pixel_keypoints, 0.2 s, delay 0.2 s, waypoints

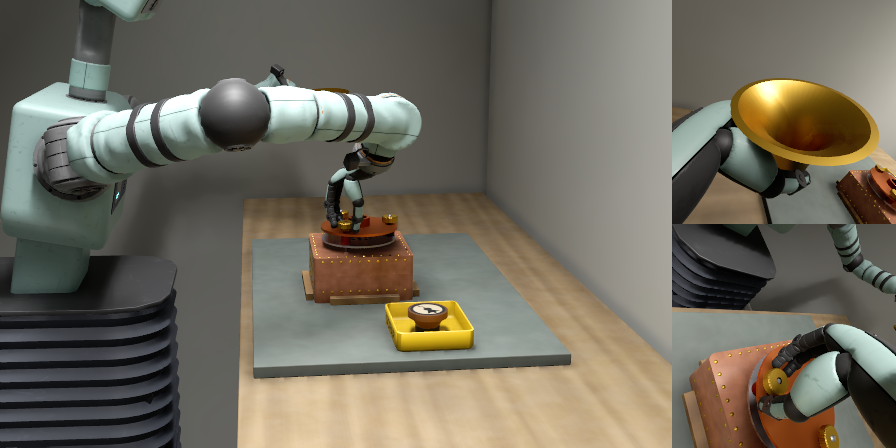R 16 -1 1549, 1 97 26, -60 -20 78, 31, tips 12 18 105, 21 61 106, 5 61 105. L -20 -211 1979, 9 53 -84, -100 3 -8, 27, tips 13 -19 104, 20 -58 105, 5 -60 105. Base. Camera 1363, -1 -97 -25

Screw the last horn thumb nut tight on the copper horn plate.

R508388501525500506494494496t500499500i500500500 L485310500481347500497346500t501488497i499506498m500506498 B500500500
